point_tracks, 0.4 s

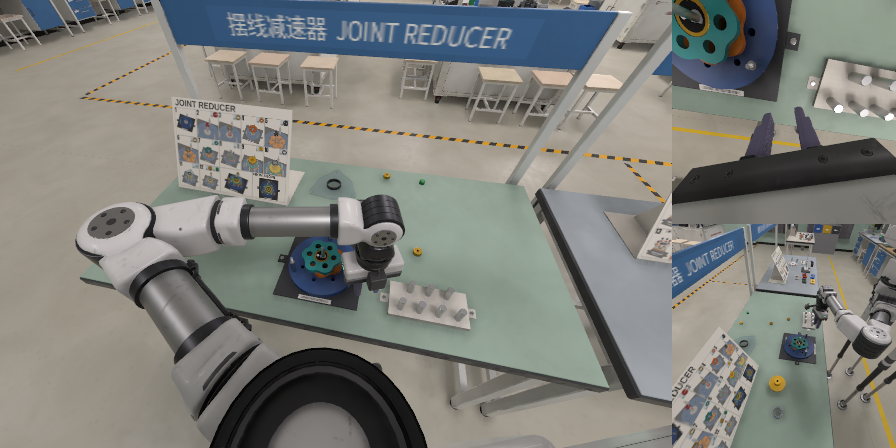R 68 142 571, -1 66 75, 98 -14 13, 30. Base. Head -9 49. Camera 1422, 0 -66 -75
0: (371.8, 256.8, 0.480)
1: (354.6, 289.0, 0.568)
2: (376.3, 285.1, 0.574)
base: (0.000, 0.000, 0.000)
head: (-0.149, 0.849)

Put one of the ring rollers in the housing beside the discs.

0: (414.9, 264.4, 0.487)
1: (391.3, 294.6, 0.575)
2: (412.8, 291.6, 0.580)
